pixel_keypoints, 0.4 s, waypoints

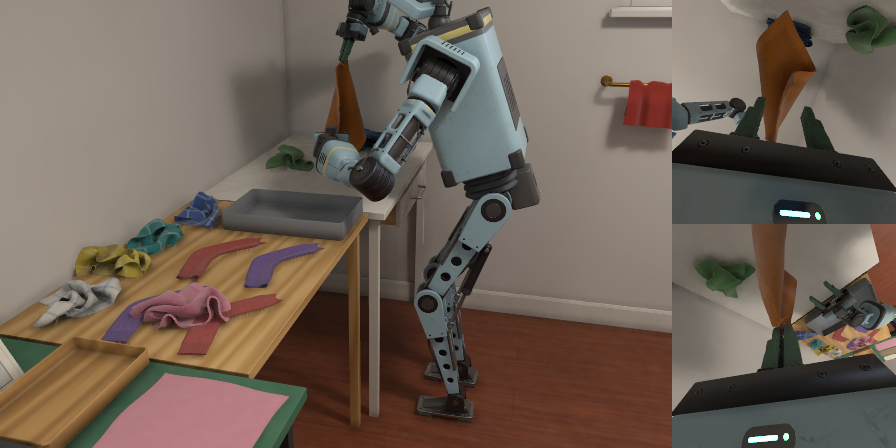R 25 -581 2335, -31 95 7, 63 27 -73, 4. L -1 -301 2256, 15 -32 94, -99 -4 14, 51. Base. Camera 1489, -2 -93 -36

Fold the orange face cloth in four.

R514203503504251499506252503 L496376504491366503511367504 B500500500
